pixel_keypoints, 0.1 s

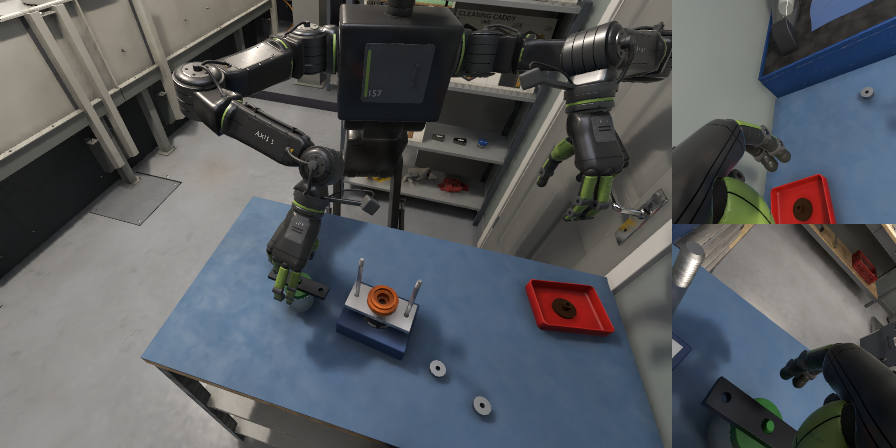R -74 101 635, -12 63 77, -39 68 -62, 90, tips 15 -6 125, 24 99 126, 6 100 125, -10 40 66, -21 39 59. L 381 -47 552, -2 67 74, -16 -73 66, 70, tips 15 -5 125, 24 -89 125, 6 -89 125, -10 -40 66, -21 -39 60. Base. Camera 639, 2 -67 -74

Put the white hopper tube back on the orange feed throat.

R465534533472560517452611540t500511500i500489500m500488500r500500500l501500500 L763366500705434497736483503t500500500i500500500m500500500r500500500l500500500 B500500500
